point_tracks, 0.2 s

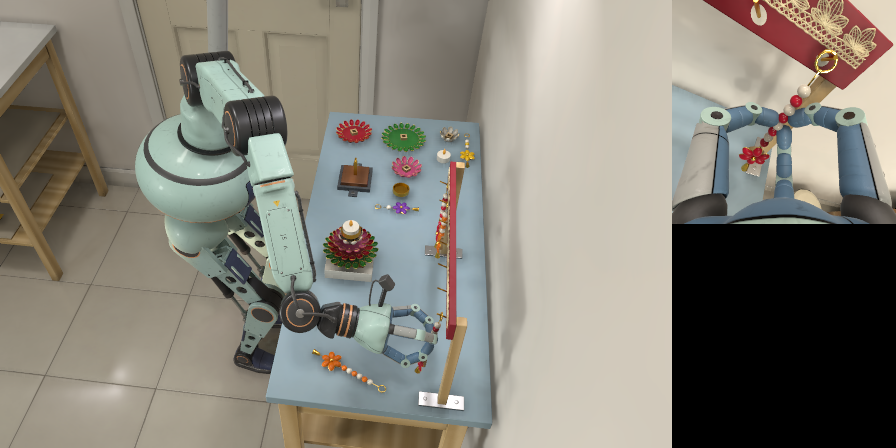R 180 211 1119, 97 23 5, -13 73 -67, 11, tips 0 -15 132, 12 7 132, -11 7 132. Base. Camera 1145, -1 -68 -73
0: (370.2, 325.2, 1.113)
1: (434.6, 332.4, 1.130)
2: (434.1, 347.2, 1.109)
3: (0.000, -0.015, 0.132)
4: (0.012, 0.007, 0.132)
5: (-0.011, 0.007, 0.132)
base: (0.000, 0.000, 0.000)

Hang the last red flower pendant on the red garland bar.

0: (370.5, 325.8, 1.114)
1: (434.8, 335.7, 1.127)
2: (434.5, 345.1, 1.114)
3: (0.000, -0.011, 0.129)
4: (0.011, 0.005, 0.131)
5: (-0.010, 0.004, 0.131)
